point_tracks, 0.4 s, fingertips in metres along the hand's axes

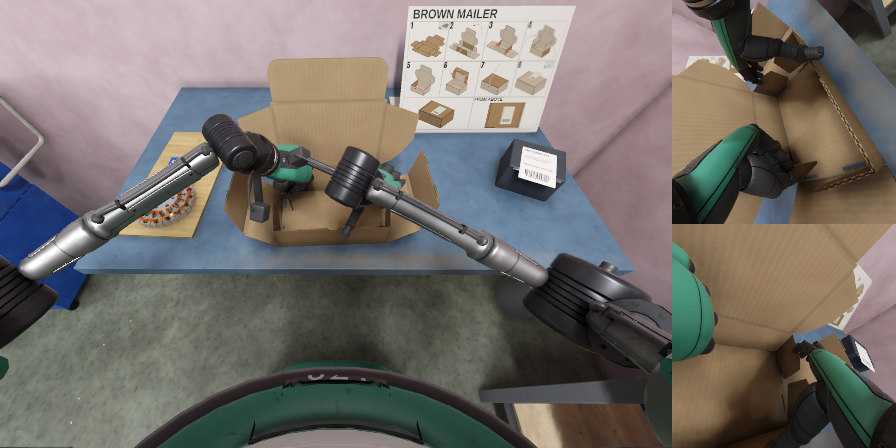R 62 -34 563, 0 55 83, 51 -72 47, 96, tips 15 -37 106, 22 129 107, 4 131 108, -13 131 104, -30 124 85. L -101 -78 588, -27 23 94, -92 22 -32, 1, tips 18 -35 125, 21 -51 125, 4 -50 125, -10 -39 115, -27 -49 110. Base. Head 0 52. Camera 1335, 0 -56 -83
0: (370.4, 165.6, 0.463)
1: (350.7, 226.8, 0.535)
2: (376.1, 189.1, 0.590)
3 thumb: (0.015, -0.037, 0.106)
4 index: (0.022, 0.129, 0.107)
5 middle: (0.004, 0.131, 0.108)
6 ring: (-0.013, 0.131, 0.104)
7 little: (-0.030, 0.124, 0.085)
10: (296.5, 164.1, 0.475)
11: (284.6, 188.6, 0.584)
12: (293.7, 186.9, 0.591)
13 thumb: (0.018, -0.035, 0.125)
14 index: (0.021, -0.051, 0.125)
15 middle: (0.004, -0.050, 0.125)
16 ring: (-0.010, -0.039, 0.115)
17 little: (-0.027, -0.049, 0.110)
base: (0.000, 0.000, 0.000)
head: (0.000, 0.906)

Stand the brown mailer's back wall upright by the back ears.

0: (370.1, 165.7, 0.464)
1: (350.6, 226.6, 0.537)
2: (376.1, 189.1, 0.592)
3 thumb: (0.016, -0.035, 0.107)
4 index: (0.019, 0.131, 0.105)
5 middle: (0.006, 0.129, 0.109)
6 ring: (-0.013, 0.131, 0.105)
7 little: (-0.030, 0.125, 0.083)
10: (289.2, 157.4, 0.460)
11: (274.8, 185.1, 0.566)
12: (291.3, 182.2, 0.578)
13 thumb: (0.016, -0.026, 0.124)
14 index: (0.021, -0.063, 0.125)
15 middle: (0.003, -0.063, 0.125)
16 ring: (-0.012, -0.057, 0.120)
17 little: (-0.028, -0.063, 0.110)
